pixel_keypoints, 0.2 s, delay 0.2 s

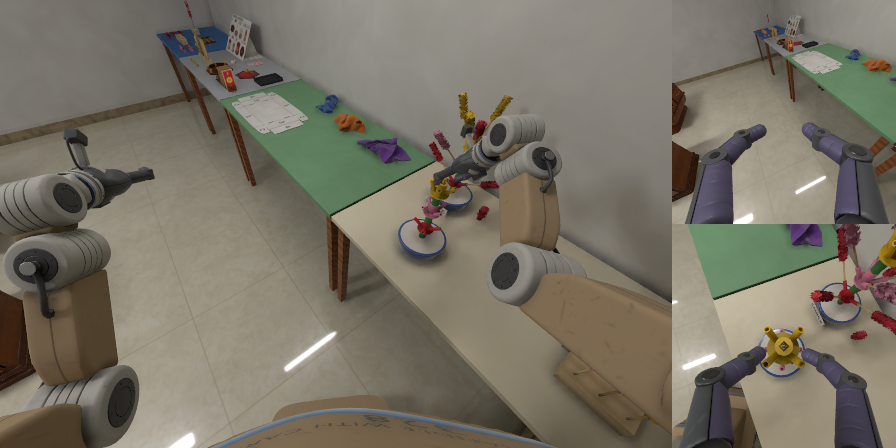R 308 -120 700, -9 20 98, 98 -16 12, 41, tips 0 -29 146, 0 28 147. L -433 -107 529, -26 -35 90, 96 -12 24, 41, tips 0 29 146, 0 -28 147. Base. Head -6 49. Camera 761, 0 -66 -75

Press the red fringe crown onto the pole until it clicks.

R669404394624433421652427410t500499500i500501500 L258441500309420502272423499t500500500i500499500 E500500
